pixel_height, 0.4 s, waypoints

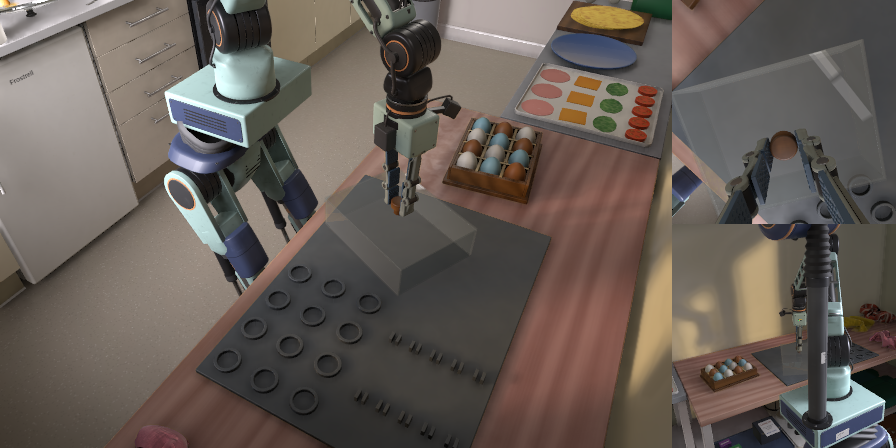R 115 610 741, 2 100 0, 57 -1 -82, 29. Base. Camera 720, 0 67 74, 100 0 0

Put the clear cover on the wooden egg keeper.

R399194117500500500471
